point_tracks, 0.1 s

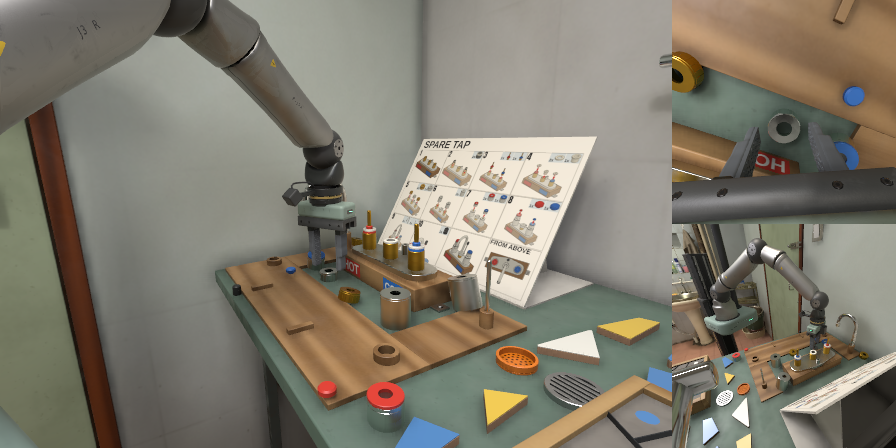R -15 75 766, 4 97 23, -81 -10 58, 51. Base. Camera 285, -4 -97 -23
0: (324.7, 201.5, 0.739)
1: (341.9, 263.1, 0.745)
2: (313.9, 257.5, 0.787)
base: (0.000, 0.000, 0.000)

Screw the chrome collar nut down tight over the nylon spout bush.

0: (325.4, 210.1, 0.742)
1: (342.5, 271.3, 0.749)
2: (314.6, 265.3, 0.790)
